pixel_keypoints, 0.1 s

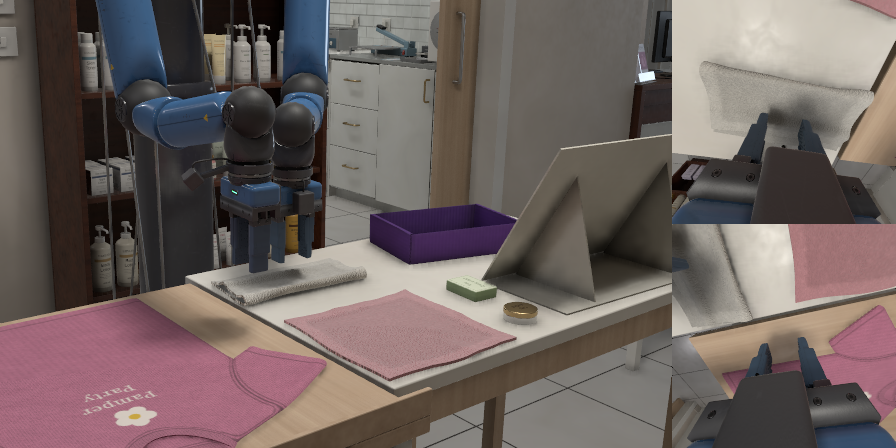R -130 54 1294, -2 96 26, 59 22 -77, 39. L -77 49 1488, -2 97 26, -81 14 -58, 45. Base. Camera 1272, 2 -97 -26

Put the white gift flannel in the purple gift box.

R413436500 L456451502440555502470546502 B500500500
